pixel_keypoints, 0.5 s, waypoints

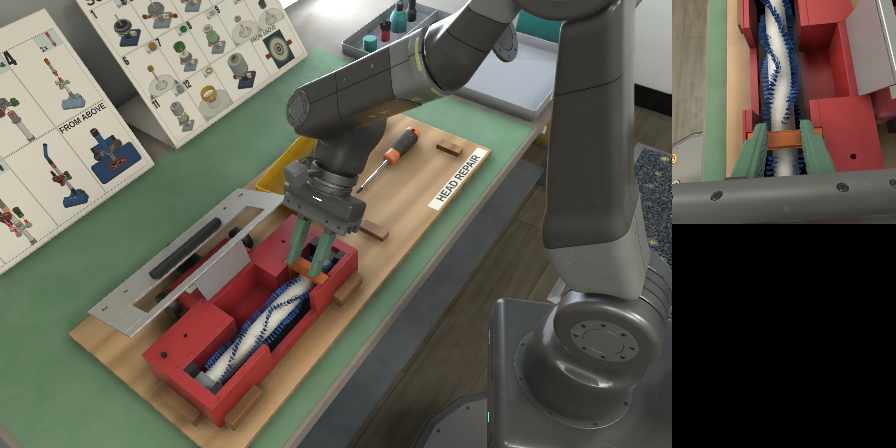R -47 58 826, -31 90 30, -80 -42 42, 31. Base. Camera 1600, -3 -67 -74

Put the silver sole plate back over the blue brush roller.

R492448500484570498453543503 B500500500
